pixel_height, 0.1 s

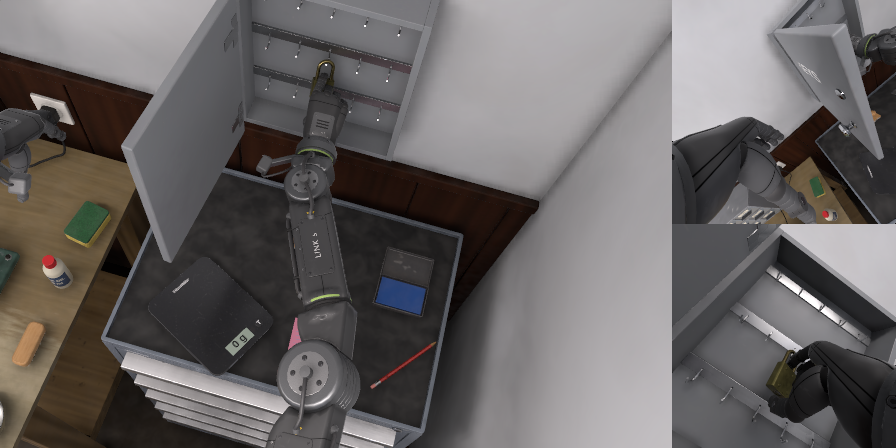R 52 921 694, 6 59 80, 18 -80 57, 20, tips 13 24 103, 13 77 105, 5 37 61, -8 34 54, -18 33 49. L -323 776 456, 0 100 0, -26 0 -97, 81, tips 13 10 103, 18 -89 104, 3 -89 105, -11 -90 102, -24 -88 86. Camera 1351, 8 89 44, 100 -9 0

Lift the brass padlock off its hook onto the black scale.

R318098428500500500480t503530487i503461493m500500497r500500499l500500498 L039163575500500500500
